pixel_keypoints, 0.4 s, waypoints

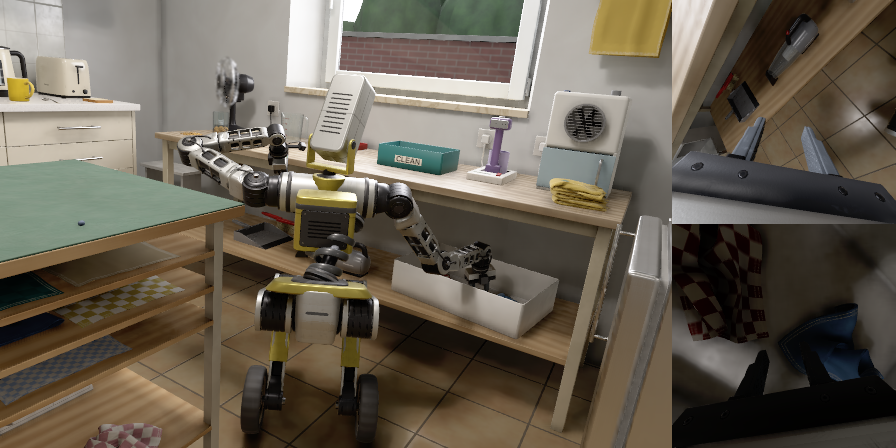R 580 281 2041, 11 86 50, 98 -17 8, 44. L -195 -179 1913, 6 63 78, 0 78 -63, 51. Base. Camera 1121, 8 -96 -28

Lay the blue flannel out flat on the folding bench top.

R646568506636605505651604501 L443394500 B500500500
